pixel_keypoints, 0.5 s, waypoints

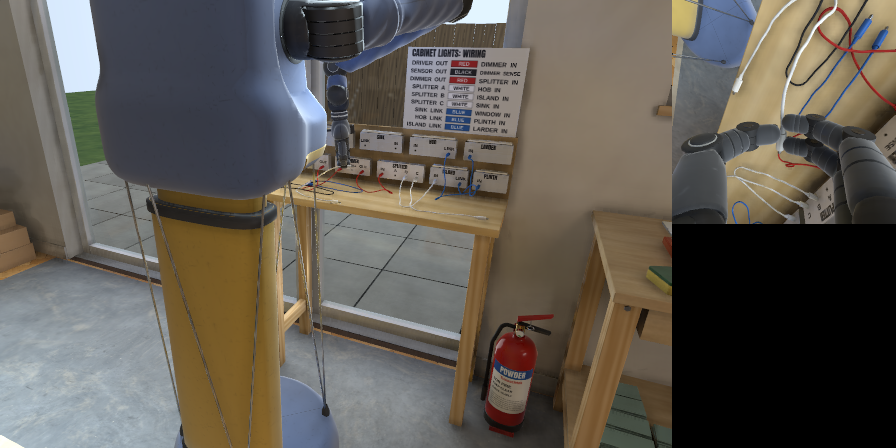R 30 -215 1668, 9 93 36, 0 -37 93, 2, tips 0 -16 158, 15 7 160, -15 10 160. Camera 1377, 1 -93 -37

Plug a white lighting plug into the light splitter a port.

R504347489507395493507394486t500507496i500495497m500493497
